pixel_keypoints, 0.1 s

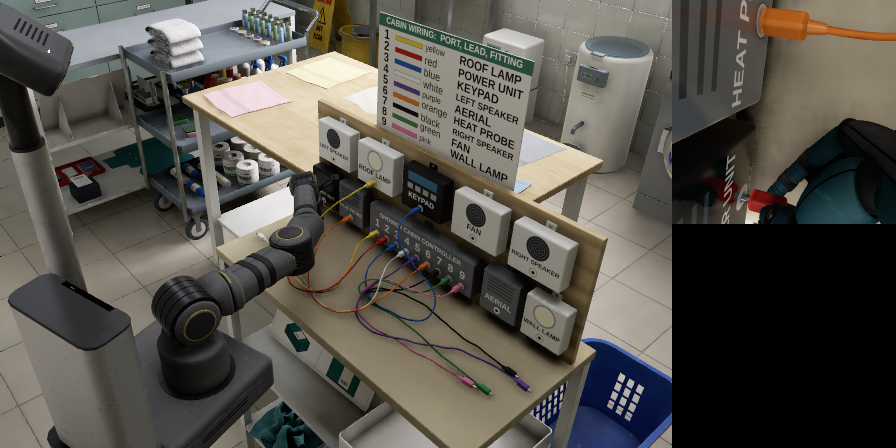R -49 -57 1869, 3 -32 95, 12 94 31, 0, tips 11 32 103, 13 49 105, 6 37 53. Base. Camera 1054, -1 -83 -56

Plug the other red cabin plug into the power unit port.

R481484501484461502484471502t507527486i506470483m500500500 B500500500
